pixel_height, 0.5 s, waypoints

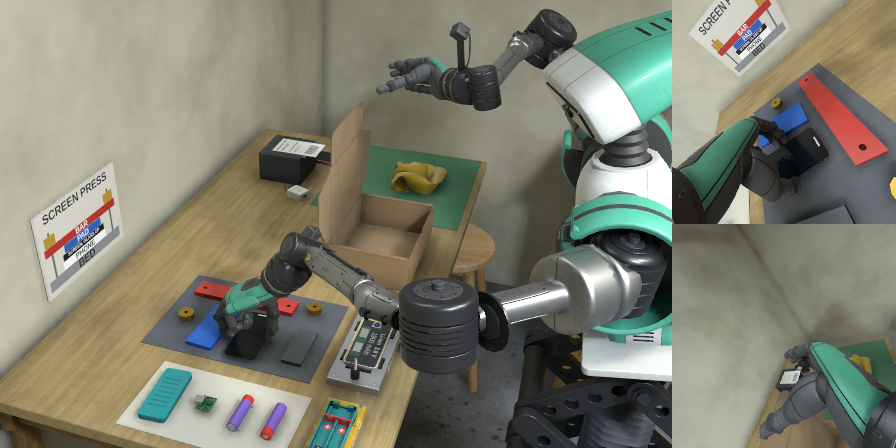R 113 467 1353, -92 30 27, 27 -4 96, 96, tips 15 -12 123, 21 106 124, 4 106 125, -13 107 122, -28 104 102. L -132 811 993, 0 100 0, 97 0 -25, 51, tips 15 -14 124, 24 -80 125, 7 -81 125, -10 -40 61, -21 -39 55. Base. Camera 826, 1 51 86, 100 -2 0

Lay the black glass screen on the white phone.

R388077360 L250329023500500500486t500495500i500502500m499502500r500498499l500499498 B500500500
